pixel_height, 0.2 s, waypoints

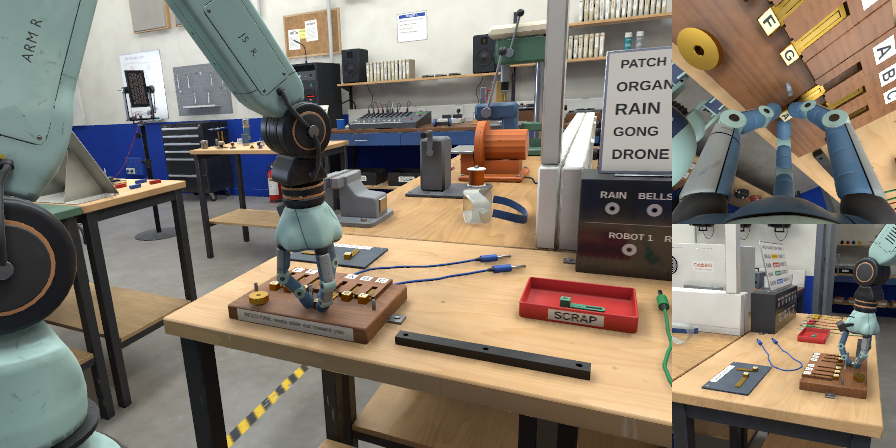R -46 291 685, 4 100 7, 100 -4 -5, 12, tips 0 -12 146, 12 7 146, -13 8 147. Base. Camera 332, -2 25 97, 100 6 0

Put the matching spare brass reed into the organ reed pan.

R321295040500500500488t500507496i489497495m512493494 B500500501
